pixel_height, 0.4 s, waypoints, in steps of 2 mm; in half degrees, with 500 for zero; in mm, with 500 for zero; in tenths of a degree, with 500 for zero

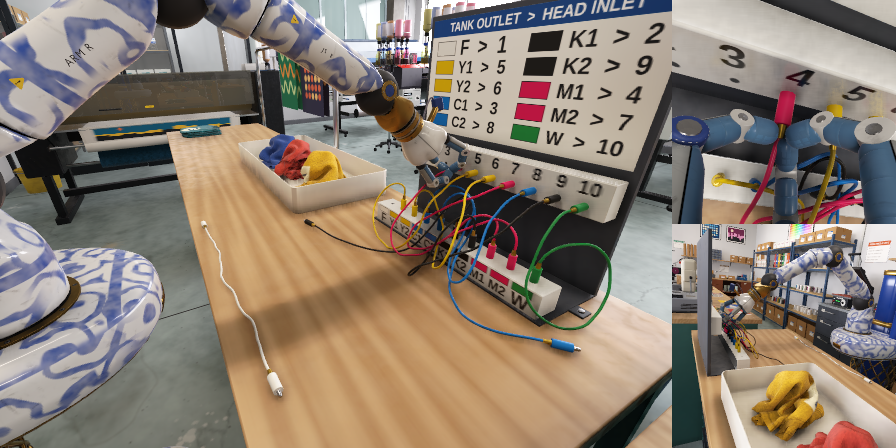R 239 215 675, 68 68 29, 28 12 -95, 3, tips 0 -14 133, 9 5 131, -3 4 131. Base. Camera 1190, -1 44 90, 100 3 0

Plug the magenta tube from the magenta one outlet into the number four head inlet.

R442167495499499500522t500493500i508505502m485507502 B500500500
